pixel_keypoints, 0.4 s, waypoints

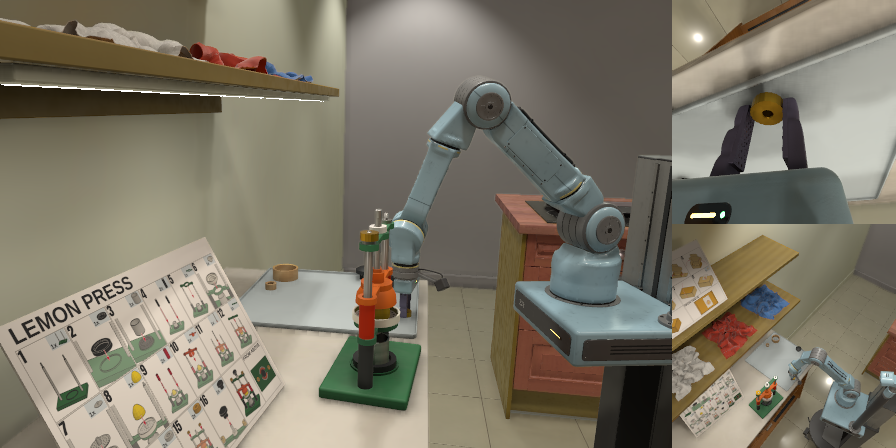R 161 208 1259, -1 98 22, -33 20 -92, 30. Base. Camera 495, 1 -98 -22

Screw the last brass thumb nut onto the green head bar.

R568539494568607491565616497
